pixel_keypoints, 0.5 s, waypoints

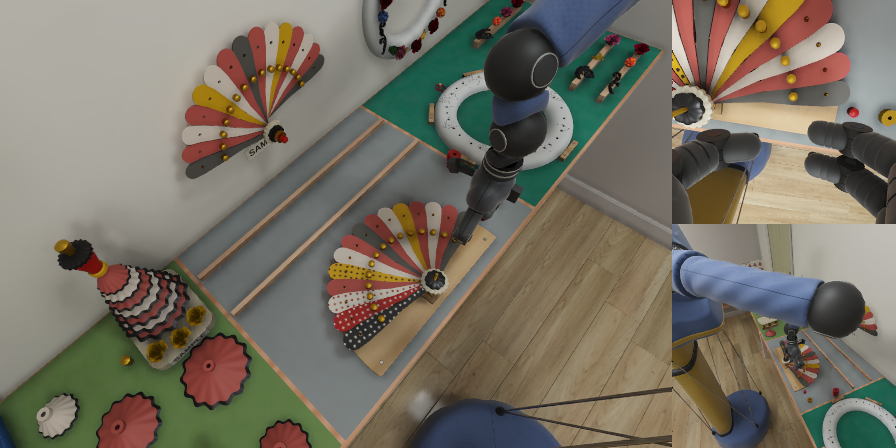R 286 -3 776, 7 51 86, 60 -71 37, 37, tips 0 -31 159, 15 29 160, -15 29 161. Base. Camera 1590, -8 -51 -86

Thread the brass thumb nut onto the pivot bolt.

R682385563650446565675432546t500500500i500500500m500500500 B500500500
